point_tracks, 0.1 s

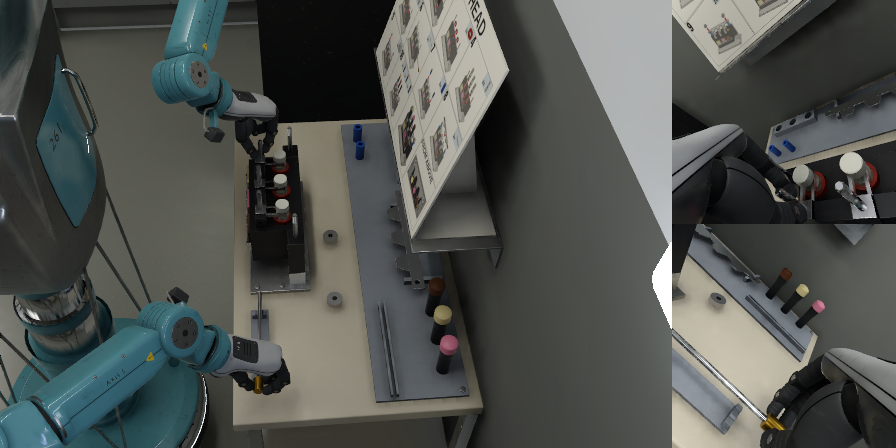R -116 242 1119, -2 64 77, 100 -6 7, 10, tips 15 32 124, 23 58 125, 6 57 125. L -132 -132 1281, 2 64 77, -81 46 -36, 1, tips 15 -35 125, 16 -57 126, 6 -44 65. Base. Camera 1075, 2 -64 -77
0: (253.3, 342.0, 1.027)
1: (248.5, 383.2, 1.118)
2: (268.4, 381.8, 1.121)
3: (0.015, 0.032, 0.124)
4: (0.023, 0.058, 0.125)
5: (0.006, 0.057, 0.125)
10: (251.5, 94.1, 1.188)
11: (254.0, 149.9, 1.277)
12: (264.1, 144.9, 1.285)
13: (0.015, -0.035, 0.125)
14: (0.016, -0.057, 0.126)
15: (0.006, -0.044, 0.065)
base: (0.000, 0.000, 0.000)

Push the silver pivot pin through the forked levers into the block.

0: (253.2, 342.0, 1.027)
1: (251.8, 383.0, 1.119)
2: (265.0, 382.0, 1.120)
3: (0.015, 0.053, 0.117)
4: (0.022, 0.048, 0.121)
5: (0.005, 0.047, 0.121)
10: (251.5, 94.1, 1.188)
11: (252.7, 150.6, 1.276)
12: (265.5, 144.2, 1.286)
13: (0.015, -0.030, 0.125)
14: (0.015, -0.063, 0.126)
15: (0.006, -0.044, 0.067)
